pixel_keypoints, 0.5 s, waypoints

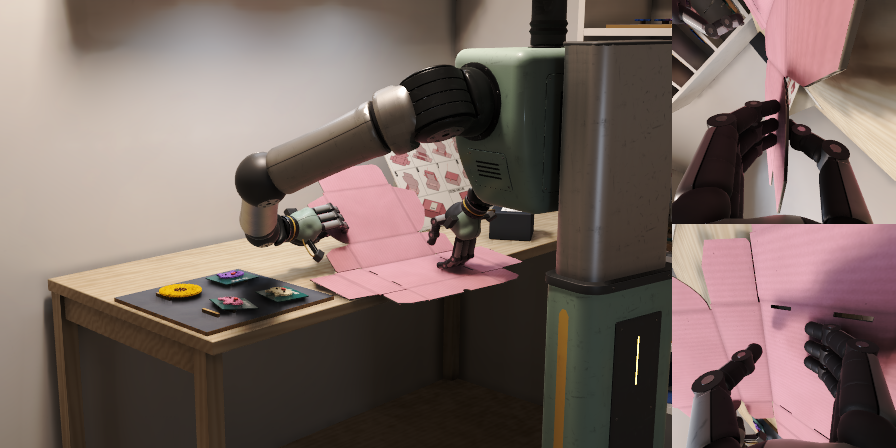R 248 64 2204, -40 65 64, 50 75 -44, 49, tips 0 -35 145, 23 32 147, 0 32 147, -23 31 147. L -3 7 2203, 68 -3 74, -57 61 55, 0, tips 0 4 142, 23 -13 145, 0 -13 145, -23 -14 145. Base. Camera 563, -1 -98 -21

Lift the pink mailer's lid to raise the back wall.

R628495501593525502612563500t500500500i500509501m500511501r500513501 L476497480510489479516487478t500493497i500501499m500502499r500504499 B500500500
